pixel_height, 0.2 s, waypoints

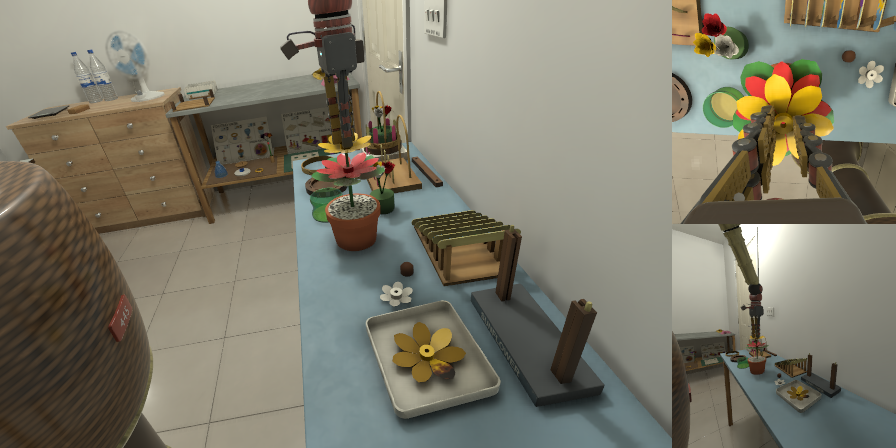R -12 238 694, 0 100 0, 22 0 -98, 20. Camera 489, -7 54 84, 99 12 0

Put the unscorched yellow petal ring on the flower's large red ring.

R344136246500500500494
